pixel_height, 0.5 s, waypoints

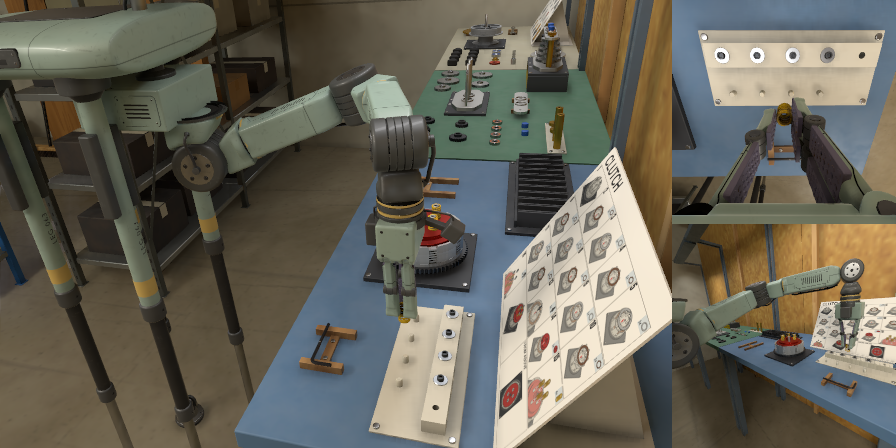R 60 493 639, 1 100 -1, -30 -1 -95, 17. Base. Camera 605, -4 49 87, 100 8 0

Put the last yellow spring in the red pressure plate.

R407214154501500501495 B500500500
